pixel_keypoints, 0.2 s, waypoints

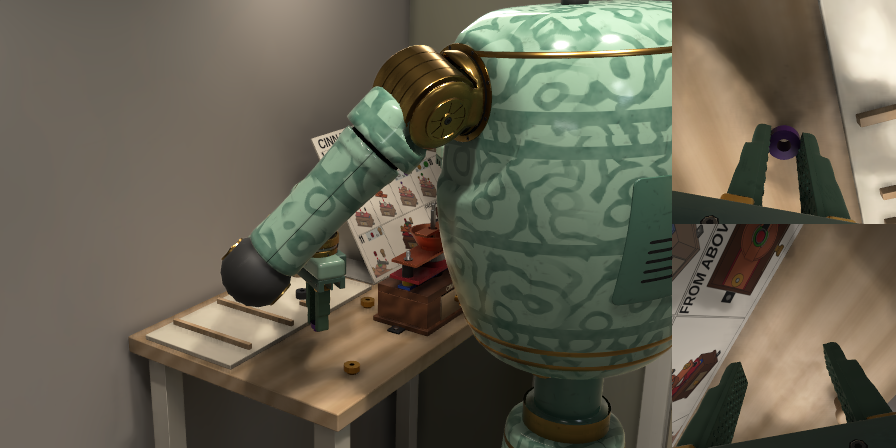R 262 -51 1962, 1 95 33, 99 -6 14, 59. L -30 158 1579, 0 95 33, -43 -30 85, 21. Base. Camera 697, 0 -95 -32

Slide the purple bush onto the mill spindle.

R628377500 L497505504494604497499610509 B500500500
